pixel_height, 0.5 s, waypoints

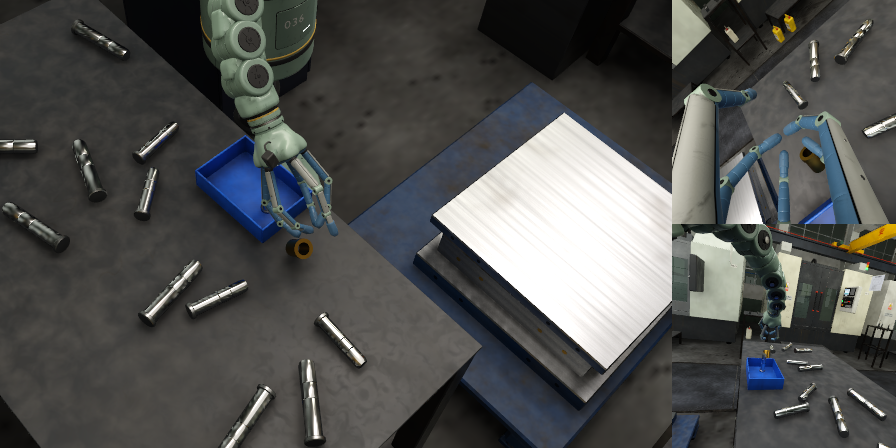R 61 1176 773, 44 69 -57, -43 72 54, 82, tips 0 -73 191, 9 -3 187, 21 28 191, -20 28 192, -9 -3 186. Camera 1330, 7 83 55, 100 -9 0

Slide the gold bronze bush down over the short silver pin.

R295205150502492500499t500500500i500500500m500500500r500500500l501501499
